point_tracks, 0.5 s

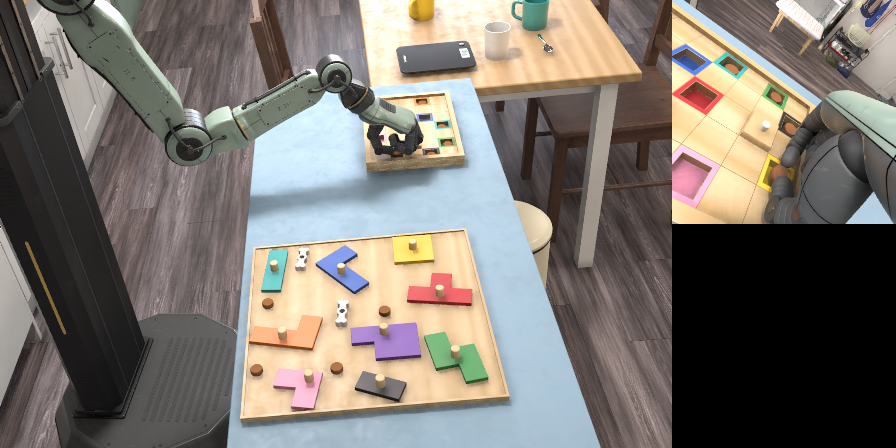R 144 -160 1850, 11 78 61, 99 -5 -11, 4, tips 22 38 128, 24 70 131, 8 52 85, -13 49 76. Base. Camera 1848, -9 -78 -61
0: (393.7, 109.0, 1.776)
1: (391.9, 154.4, 1.851)
2: (402.3, 153.8, 1.848)
3: (0.022, 0.038, 0.128)
4: (0.024, 0.070, 0.131)
5: (0.008, 0.052, 0.085)
6: (-0.013, 0.049, 0.076)
base: (0.000, 0.000, 0.000)

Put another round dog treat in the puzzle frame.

0: (393.4, 110.5, 1.779)
1: (392.0, 155.8, 1.853)
2: (402.0, 155.1, 1.851)
6: (-0.013, 0.049, 0.075)
